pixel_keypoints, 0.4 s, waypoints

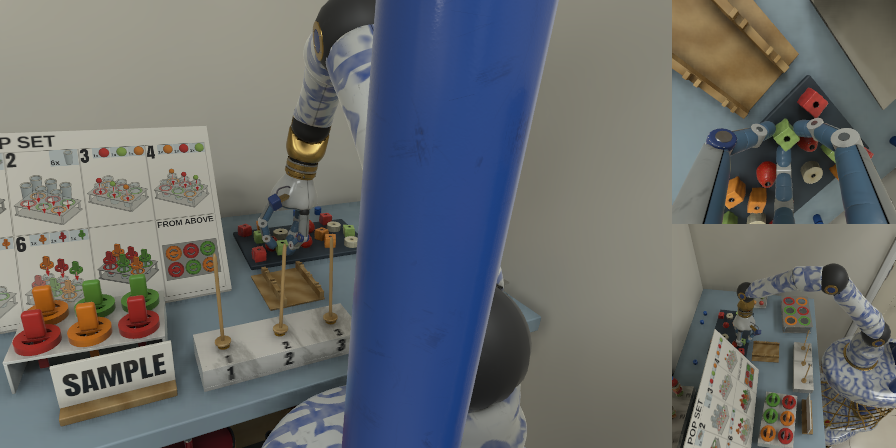R -105 40 910, -24 90 37, -62 -44 65, 25, tips 0 -20 146, 19 10 146, -17 10 146. Base. Camera 438, 5 -92 -40

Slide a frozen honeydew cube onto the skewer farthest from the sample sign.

R466332396458434405448426395t500501499i497499499m504497498
